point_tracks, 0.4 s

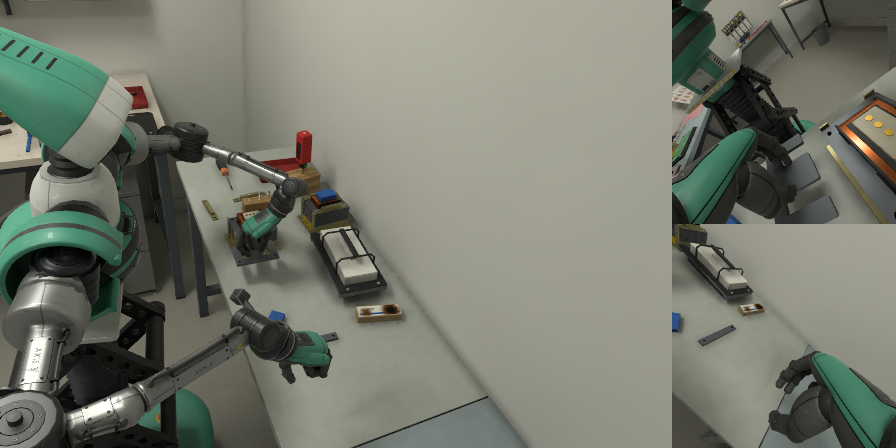R -65 285 979, -9 80 60, 84 -27 48, 30, tips 15 25 124, 24 69 126, 6 70 125, -10 40 66, -22 39 59. L -227 70 1432, -9 81 58, 91 -17 38, 24, tips 14 -29 123, 22 -67 125, 6 -70 125, -10 -43 56, -22 -42 51. Base. Camera 1005, 8 -80 -59
0: (304.4, 329.4, 0.907)
1: (289.8, 377.0, 0.967)
2: (312.3, 366.5, 0.991)
3: (0.015, 0.025, 0.124)
4: (0.024, 0.069, 0.126)
5: (0.006, 0.070, 0.125)
6: (-0.010, 0.040, 0.066)
7: (-0.022, 0.039, 0.059)
10: (254.0, 212.7, 1.362)
11: (261.6, 246.3, 1.440)
12: (246.4, 249.4, 1.424)
13: (0.014, -0.029, 0.123)
14: (0.022, -0.067, 0.125)
15: (0.006, -0.070, 0.125)
16: (-0.010, -0.043, 0.056)
17: (-0.022, -0.042, 0.051)
base: (0.000, 0.000, 0.000)

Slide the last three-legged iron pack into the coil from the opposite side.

0: (304.3, 329.6, 0.907)
1: (289.6, 377.2, 0.967)
2: (312.2, 366.7, 0.990)
3: (0.015, 0.025, 0.125)
5: (0.006, 0.069, 0.125)
10: (261.9, 199.0, 1.372)
11: (265.8, 233.9, 1.446)
12: (255.9, 235.7, 1.435)
13: (0.019, -0.060, 0.109)
14: (0.021, -0.052, 0.120)
15: (0.005, -0.053, 0.118)
17: (-0.021, -0.041, 0.052)
